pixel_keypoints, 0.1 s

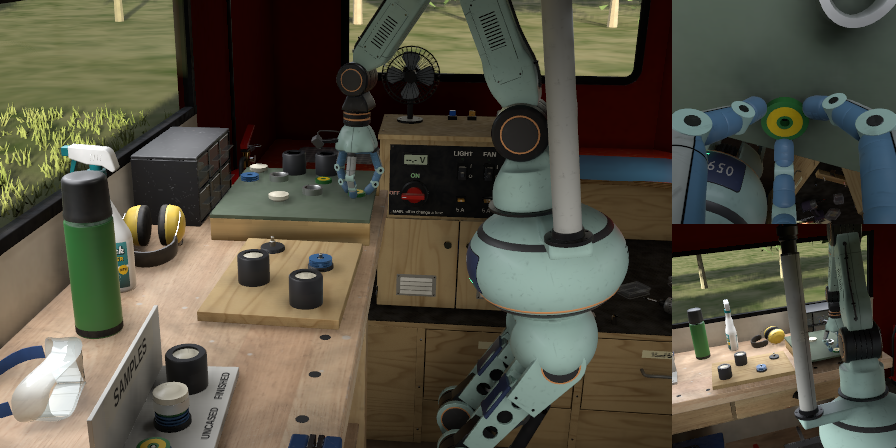R 46 -80 1849, 0 95 33, 27 -31 91, 36, tips 0 -25 147, 23 13 146, -23 14 146. Base. Camera 609, 0 -94 -33

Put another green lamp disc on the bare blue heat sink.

R520371501517451506521444497t500506497i491495497m510494496 B500500500
